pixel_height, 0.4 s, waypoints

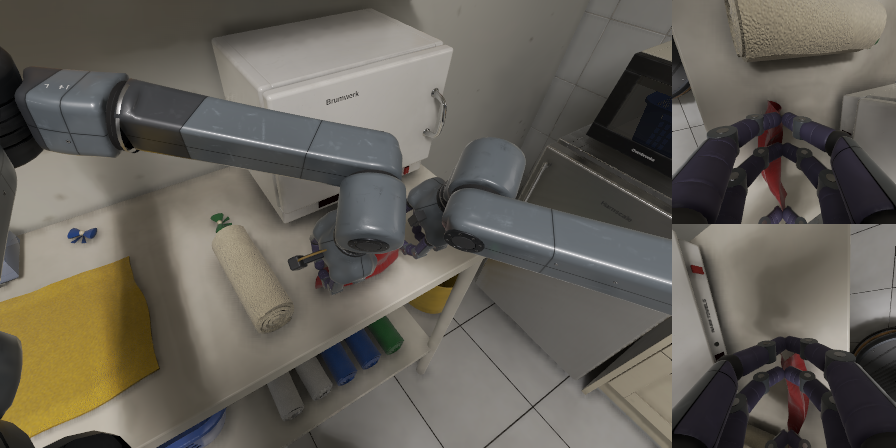R 149 524 459, -18 90 41, 37 44 -82, 0, tips 22 -4 176, 22 8 177, -22 8 177, -22 -9 177. L -8 526 388, -18 89 41, -37 -45 82, 0, tips 22 5 177, 22 -13 177, -22 -7 176, -22 5 176. Head 14 47. Camera 610, 0 73 68, 100 0 0

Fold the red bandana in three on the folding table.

R406223101514500507500t500525485i500463478m500463478r500537478 L328251100514500507500t500474485i500537479m500534480r500467479 E501500
